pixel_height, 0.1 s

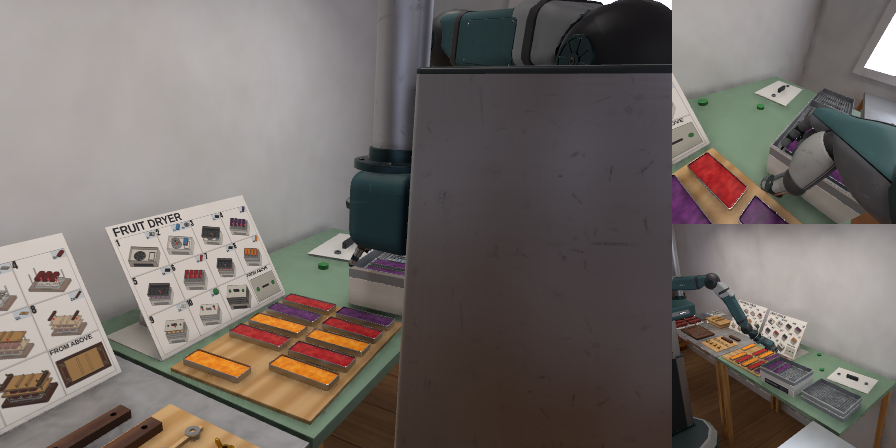R 60 392 1158, -46 87 15, 29 -1 96, 35, tips 15 12 125, 15 81 125, 6 43 74. Base. Camera 548, 1 26 97, 100 -2 0

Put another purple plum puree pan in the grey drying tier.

R362269134503509509501t500499500i500500500m500500499 B500500500
